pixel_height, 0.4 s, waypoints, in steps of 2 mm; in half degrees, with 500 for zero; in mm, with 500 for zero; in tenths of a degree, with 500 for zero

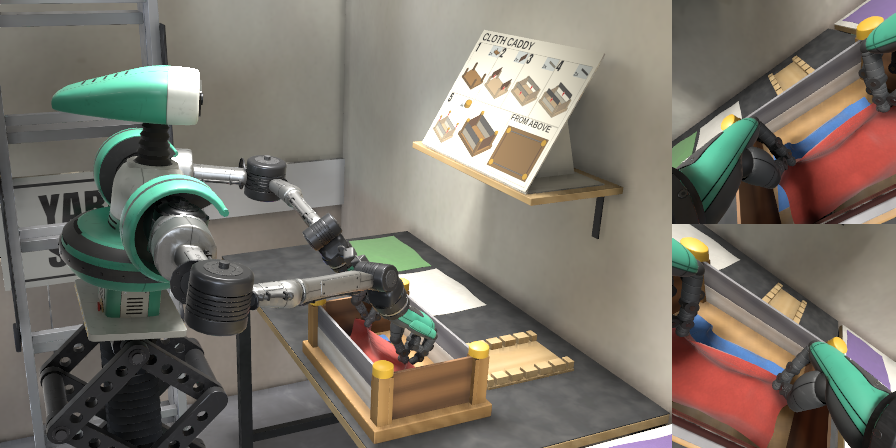R 146 756 1358, -12 99 7, 92 8 39, 0, tips 13 46 120, 22 42 123, 7 57 123, -10 43 56, -22 41 51. L 81 755 1512, -2 99 -13, -92 -6 -38, 0, tips 13 -49 118, 22 -41 122, 5 -55 122, -10 -43 56, -22 -42 51. Base. Camera 1660, 1 34 94, 100 -2 0

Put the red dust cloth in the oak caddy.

R412363444501500499500t506525486i495487493m498487494r500500500l501500500 L374326445500500500500t506482490i495511493m500508496r500500500l500500500 B500500500
